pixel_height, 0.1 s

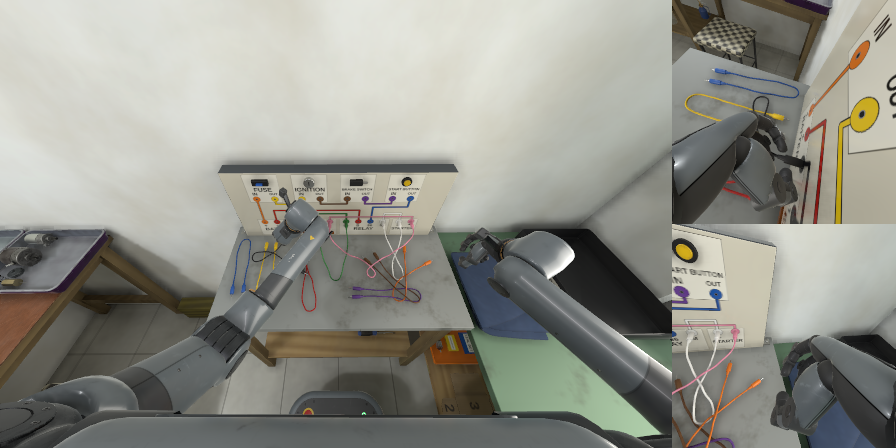R 352 531 346, -35 93 12, 56 10 82, 11, tips 18 27 107, 26 65 109, 6 44 75, -13 40 67. L -167 622 528, 9 69 72, 73 -53 42, 12, tips 18 -26 108, 26 -66 109, 6 -43 77, -13 -40 66. Base. Head 0 49. Camera 699, 0 75 66, 100 0 0

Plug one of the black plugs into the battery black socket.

R460255168500500500501t500500500i500500500m500501501r500500500 L288227080500500500501t500499500i500500500m500499502r500499501 B500500500 E501500
